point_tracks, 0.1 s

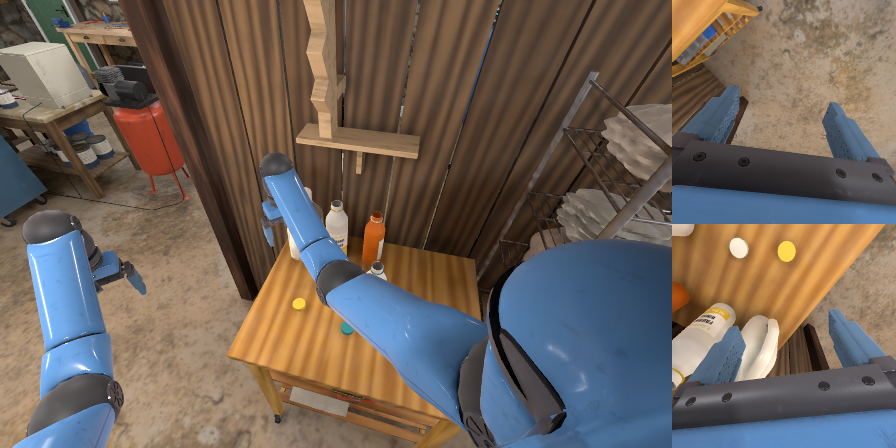R -142 29 843, 0 72 69, -86 35 -36, 94. L -515 173 681, 0 72 69, -86 35 -36, 94. Camera 1748, 0 -72 -69
0: (281.0, 200.9, 0.760)
1: (304.0, 226.0, 0.864)
2: (267.7, 240.1, 0.823)
10: (85.8, 264.6, 0.598)
11: (87.6, 307.3, 0.661)
12: (142.9, 286.0, 0.702)

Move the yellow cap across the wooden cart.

0: (281.0, 200.9, 0.761)
1: (299.4, 227.8, 0.859)
2: (272.7, 238.2, 0.829)
10: (85.9, 264.6, 0.599)
11: (87.8, 307.3, 0.661)
12: (143.0, 286.0, 0.703)
